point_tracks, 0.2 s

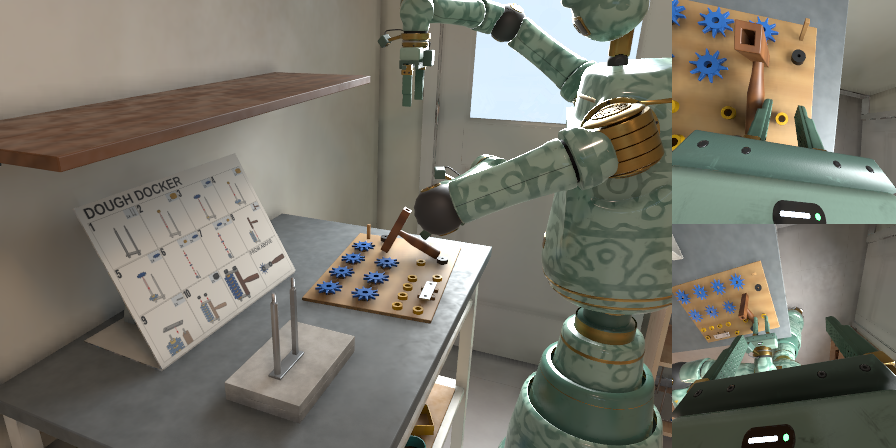R 190 -311 1337, 1 93 36, 36 -34 87, 110. L 225 17 1320, -58 62 52, 42 -31 85, 32. Base. Camera 552, -1 -93 -36
0: (414.1, 45.9, 1.294)
1: (405.5, 100.6, 1.281)
2: (418.0, 93.5, 1.394)
10: (461.8, 198.1, 1.257)
11: (430.2, 226.6, 1.342)
12: (424.1, 233.6, 1.297)
base: (0.000, 0.000, 0.000)

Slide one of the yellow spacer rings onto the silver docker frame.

0: (414.0, 45.9, 1.294)
1: (405.4, 100.7, 1.280)
2: (418.0, 93.5, 1.393)
10: (461.7, 207.0, 1.266)
11: (430.2, 234.7, 1.351)
12: (424.2, 242.0, 1.306)
